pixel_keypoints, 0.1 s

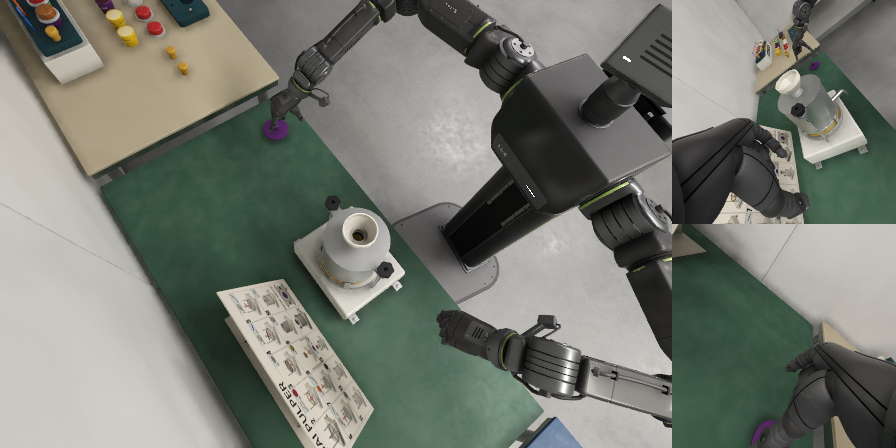R -146 -287 1093, -6 35 93, -91 37 -20, 59, tips 12 -10 103, 13 86 105, 6 37 62, -8 33 56, -18 33 50. L 228 205 736, -7 35 93, 82 55 -15, 30, tips 13 -10 104, 12 -69 105, 6 -36 63, -8 -34 56, -18 -33 50. Base. Camera 1844, 7 -36 -93

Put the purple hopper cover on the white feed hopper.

R439301551454335546430346547t500500500i500503498m500500500r500500500l500500500 L642645500626666501606645499t500500500i500500499m500500499r500500500l500500500 B500500500
